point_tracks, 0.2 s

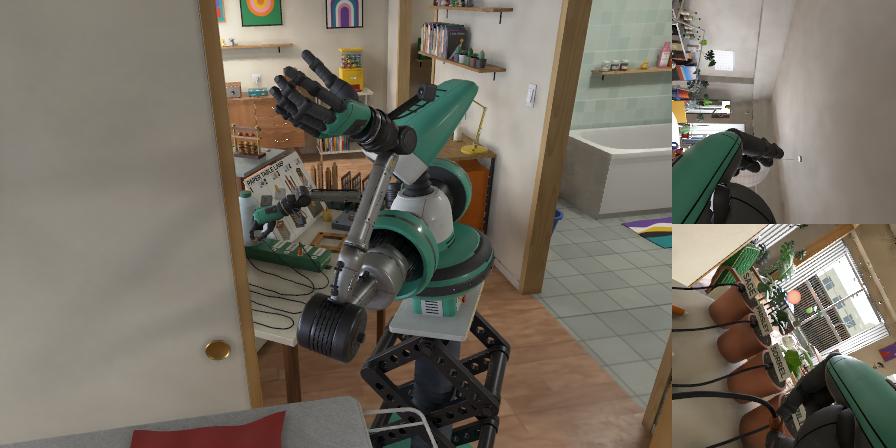R -275 47 1718, -39 73 56, -88 -12 -46, 1, tips 16 36 123, 16 60 125, 7 45 62, -10 43 56, -22 42 51. L -51 -222 698, -72 -64 -25, 17 -52 84, 96, tips 15 12 123, 21 -106 124, 4 -106 125, -13 -107 122, -28 -104 102. Base. Camera 891, -3 -91 -42
0: (266.7, 210.7, 1.652)
1: (258.9, 236.8, 1.723)
2: (253.0, 236.2, 1.714)
3: (0.016, 0.036, 0.123)
4: (0.016, 0.060, 0.125)
5: (0.007, 0.045, 0.062)
6: (-0.010, 0.043, 0.056)
7: (-0.022, 0.042, 0.051)
10: (359.2, 124.6, 0.727)
11: (307.6, 56.4, 0.746)
12: (288.5, 76.9, 0.649)
13: (0.015, 0.012, 0.123)
14: (0.021, -0.106, 0.124)
15: (0.004, -0.106, 0.125)
16: (-0.013, -0.107, 0.122)
17: (-0.028, -0.104, 0.102)
base: (0.000, 0.000, 0.000)

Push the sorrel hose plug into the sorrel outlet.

0: (267.5, 204.7, 1.663)
1: (260.8, 233.1, 1.726)
2: (255.2, 232.1, 1.719)
3: (0.016, 0.047, 0.120)
4: (0.018, 0.048, 0.121)
6: (-0.010, 0.044, 0.055)
7: (-0.021, 0.042, 0.051)
10: (359.4, 124.6, 0.727)
11: (307.7, 56.4, 0.746)
12: (288.6, 76.8, 0.649)
